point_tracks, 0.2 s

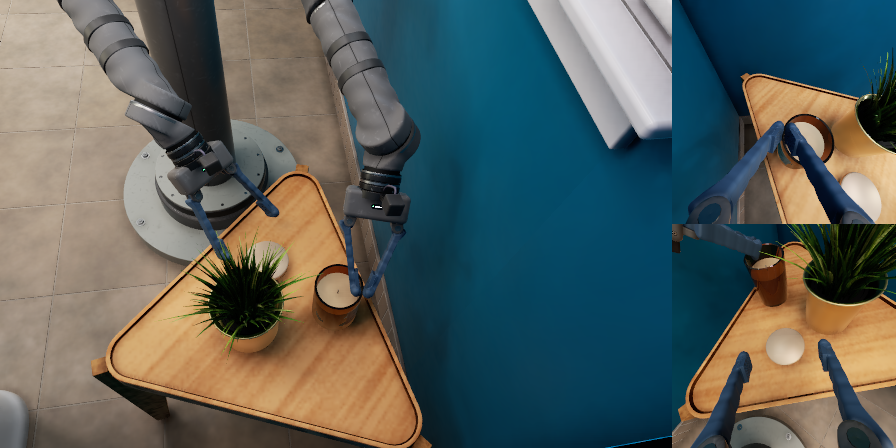R -158 13 865, 47 76 44, -63 64 -44, 104. L 43 104 790, -15 97 20, -99 -15 -2, 2. Camera 1317, 9 -50 -86
0: (206.8, 176.1, 0.811)
1: (270.3, 208.3, 0.892)
2: (221.1, 253.6, 0.838)
10: (373.3, 215.4, 0.766)
11: (354.5, 286.0, 0.790)
12: (368.1, 288.0, 0.790)

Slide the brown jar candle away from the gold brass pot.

0: (206.8, 176.0, 0.812)
1: (270.2, 208.3, 0.892)
2: (221.0, 253.5, 0.838)
10: (378.2, 205.6, 0.776)
11: (358.4, 275.2, 0.800)
12: (370.3, 277.3, 0.800)
